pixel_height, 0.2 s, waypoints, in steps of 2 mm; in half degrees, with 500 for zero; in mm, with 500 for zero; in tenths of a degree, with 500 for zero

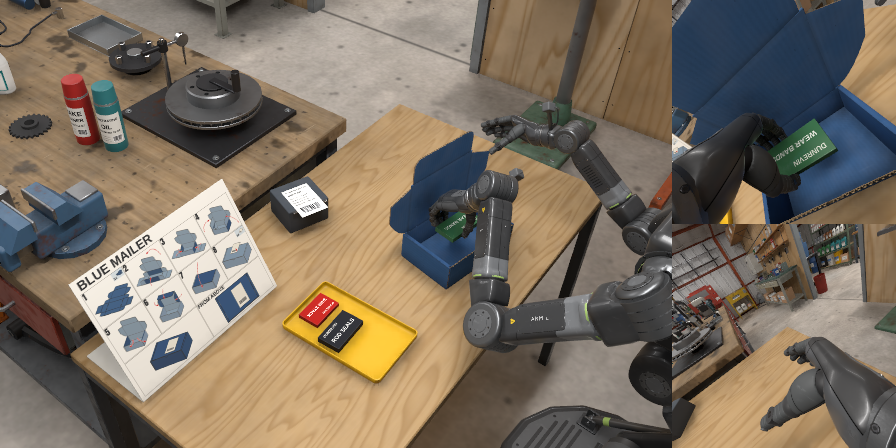R 420 1133 1579, -89 47 -1, -2 0 100, 96, tips 15 -10 124, 21 104 125, 4 103 126, -12 104 122, -28 102 103. L 293 1181 1280, -1 100 1, 66 1 -75, 52, tips 15 -13 124, 21 -80 125, 4 -80 125, -13 -80 121, -27 -77 109. Base. Camera 2093, 0 68 74, 100 0 0

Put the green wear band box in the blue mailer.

R488137480500500500500t500500500i500500500m500500500r500500500 L455228445500500499485t500479497i500512499m500506499r500502500l500500500 B500500500
